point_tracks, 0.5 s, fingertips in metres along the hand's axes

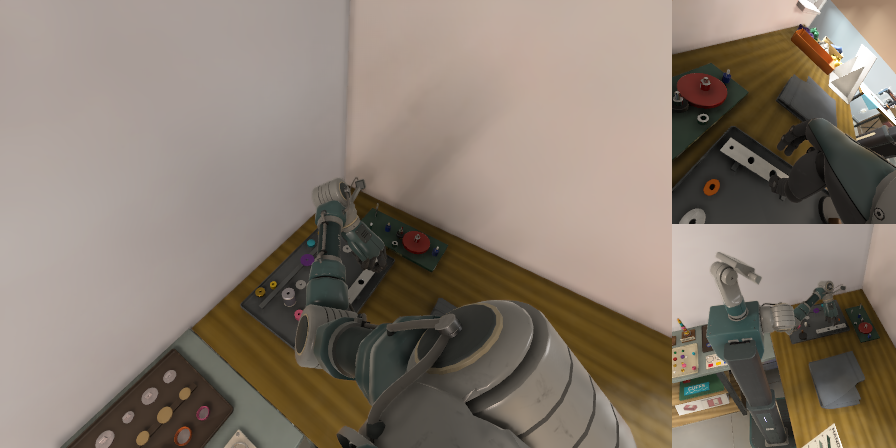R 84 100 815, -1 66 75, 82 43 -37, 38, tips 15 21 124, 24 73 126, 7 73 125, -10 40 66, -21 40 59. Base. Head -46 48. Camera 763, 0 -67 -75
0: (370.1, 231.7, 0.725)
1: (356.9, 254.9, 0.826)
2: (375.2, 265.1, 0.804)
3 thumb: (0.015, 0.021, 0.124)
4 index: (0.024, 0.073, 0.126)
5 middle: (0.007, 0.073, 0.125)
6 ring: (-0.010, 0.040, 0.066)
7 little: (-0.021, 0.040, 0.059)
base: (0.000, 0.000, 0.000)
head: (-0.797, 0.838)

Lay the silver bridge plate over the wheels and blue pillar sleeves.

0: (367.4, 243.2, 0.758)
1: (355.1, 264.2, 0.859)
2: (372.5, 274.5, 0.837)
